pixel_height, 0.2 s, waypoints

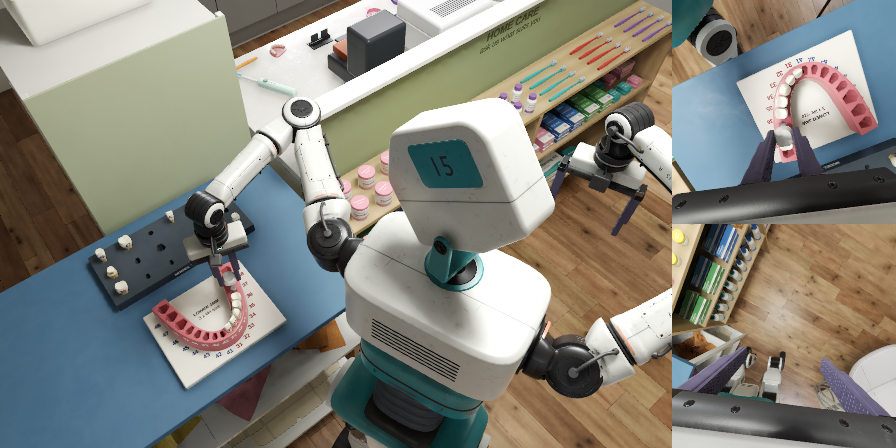R 490 942 736, 0 100 0, 84 0 -54, 128. L -297 1118 709, 0 100 1, -92 0 -38, 29. Base. Camera 1235, -3 79 61, 100 4 0

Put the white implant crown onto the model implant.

R582214293 L229277116500500500490 B500500500
